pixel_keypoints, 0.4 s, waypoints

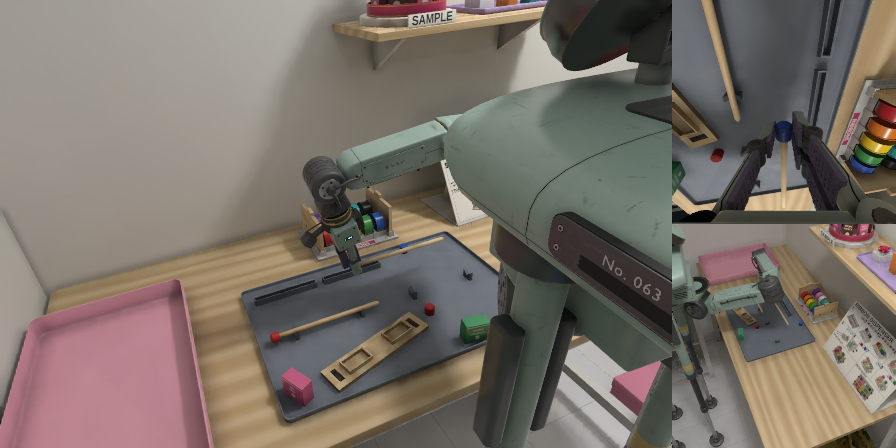R 38 88 979, 25 69 68, -39 -57 73, 20. Base. Camera 668, -7 -86 -51

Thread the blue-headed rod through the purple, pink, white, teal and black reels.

R461488518476543536471528525 B500500500
